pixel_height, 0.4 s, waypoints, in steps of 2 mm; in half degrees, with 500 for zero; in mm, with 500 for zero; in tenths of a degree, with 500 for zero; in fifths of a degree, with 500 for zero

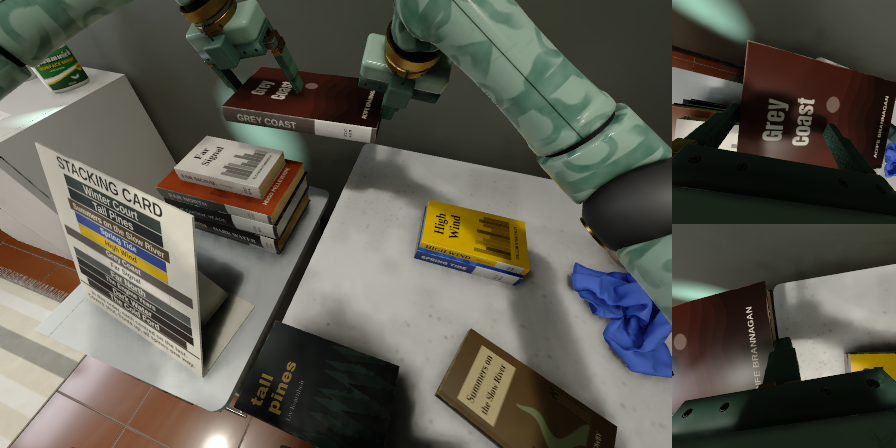R 88 244 437, -3 87 49, 97 13 -18, 0. L -120 228 485, 34 90 27, 92 -25 -32, 110. Base. Head 9 52. Camera 1189, 0 78 62, 100 0 0

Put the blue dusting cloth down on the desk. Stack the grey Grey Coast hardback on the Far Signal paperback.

R382109473501498503500 L271085482500502496500 B500509519
